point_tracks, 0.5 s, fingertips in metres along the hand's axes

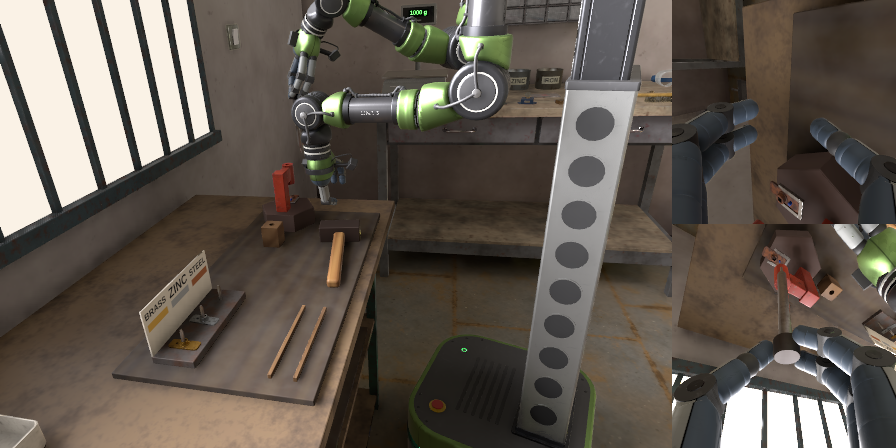R -101 -319 1112, -28 93 22, 42 32 -85, 13, tips 0 -15 146, 12 15 146, -12 14 146. L -1 -86 1145, 27 41 87, -19 91 -37, 42, tips 0 30 146, 12 -29 147, -12 -29 146. Base. Camera 1300, -6 -91 -42
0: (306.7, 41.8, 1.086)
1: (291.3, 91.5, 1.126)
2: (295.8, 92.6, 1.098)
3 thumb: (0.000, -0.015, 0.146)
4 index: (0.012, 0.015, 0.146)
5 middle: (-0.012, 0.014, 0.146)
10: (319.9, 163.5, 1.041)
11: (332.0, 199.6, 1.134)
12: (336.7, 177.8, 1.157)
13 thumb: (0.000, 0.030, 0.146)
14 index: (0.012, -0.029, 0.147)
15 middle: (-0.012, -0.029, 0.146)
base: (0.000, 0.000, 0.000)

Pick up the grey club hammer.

0: (292.8, 46.8, 1.066)
1: (277.7, 97.1, 1.105)
2: (279.9, 98.1, 1.087)
3 thumb: (0.000, -0.005, 0.142)
4 index: (0.012, 0.004, 0.141)
5 middle: (-0.012, 0.007, 0.143)
10: (315.6, 163.7, 0.985)
11: (329.8, 207.7, 1.062)
12: (349.8, 190.5, 1.067)
